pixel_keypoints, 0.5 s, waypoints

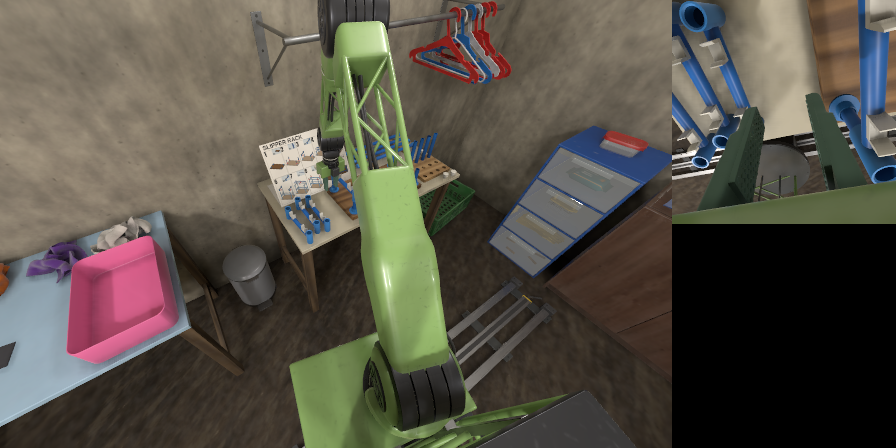R -23 -161 1130, -1 66 75, 84 -40 36, 38. Base. Camera 890, 0 -66 -75

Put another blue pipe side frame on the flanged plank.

R479441523474475522485468521 B500500500
